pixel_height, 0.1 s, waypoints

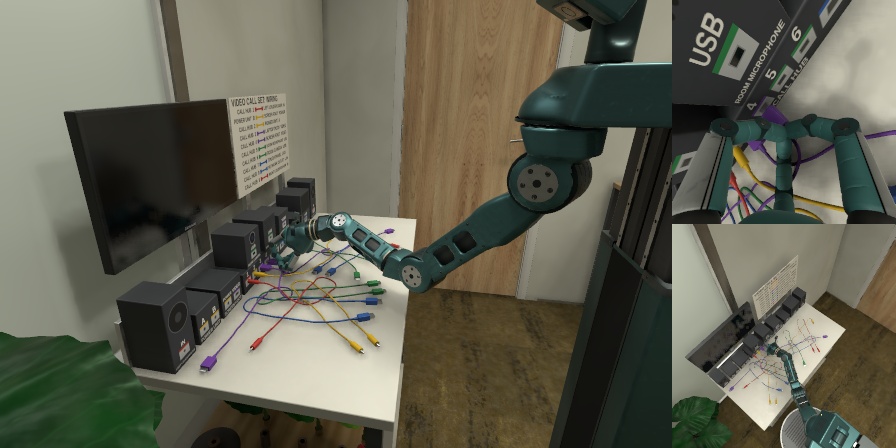R -179 506 1026, -60 78 21, 78 62 -9, 0, tips 0 -5 135, 9 5 138, -9 5 138. Base. Camera 535, 0 35 94, 100 1 0

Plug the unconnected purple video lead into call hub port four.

R277261030499500500503t500511491i480489481m520488481 B500500499
